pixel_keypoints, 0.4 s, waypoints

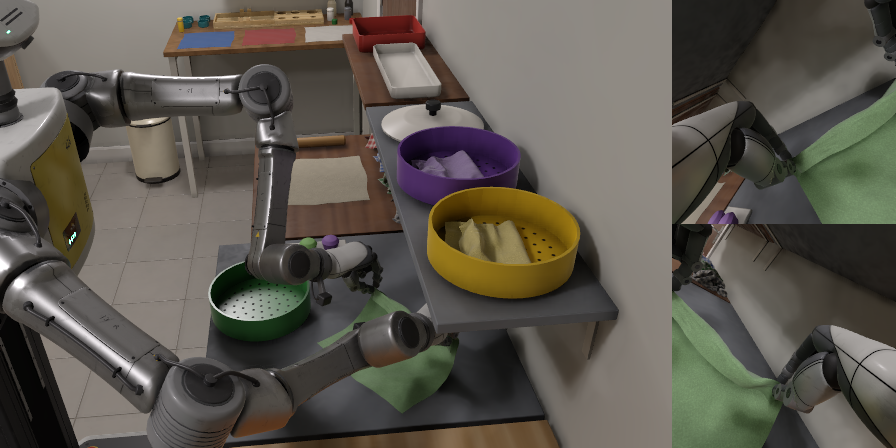R 211 211 1217, 38 58 72, 55 -77 33, 0, tips 17 43 133, 18 59 134, 7 48 68, -11 47 60. L 75 128 1356, 38 58 72, -73 66 -15, 0, tips 17 -43 133, 18 -58 134, 7 -49 67, -11 -46 60. Base. Camera 919, -3 -84 -54

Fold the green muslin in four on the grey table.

R593618497605678494610665495t501511496i502489496m500500500r500500500 L513541498526599495534590496t501490496i501510496m500501501r500500500 B500500500
